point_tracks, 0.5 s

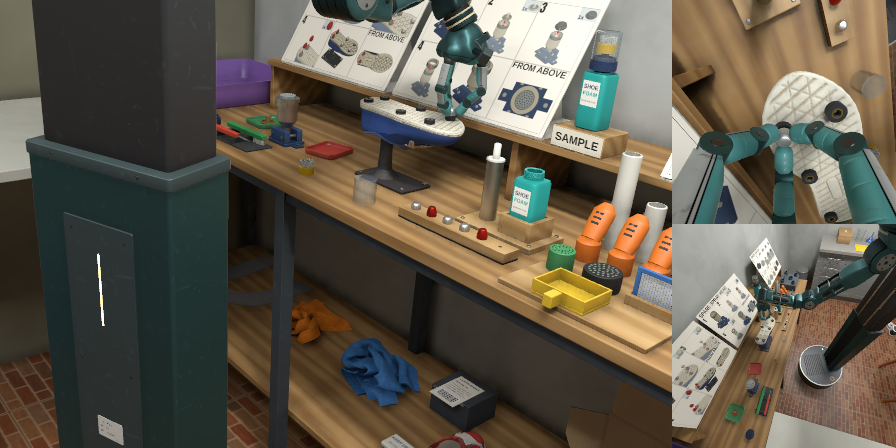R 226 -227 1434, -12 91 40, -96 -21 17, 13, tips 0 -15 152, 13 8 152, -13 7 152. Base. Camera 504, 6 -92 -38
0: (463.0, 44.3, 1.386)
1: (459.5, 107.8, 1.431)
2: (442.7, 104.8, 1.437)
3: (0.000, -0.015, 0.152)
4: (0.013, 0.008, 0.152)
5: (-0.013, 0.007, 0.152)
base: (0.000, 0.000, 0.000)

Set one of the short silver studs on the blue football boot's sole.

0: (460.9, 47.5, 1.374)
1: (452.2, 109.7, 1.427)
2: (449.1, 105.6, 1.444)
3: (0.000, -0.009, 0.150)
4: (0.006, 0.003, 0.148)
5: (-0.008, 0.004, 0.150)
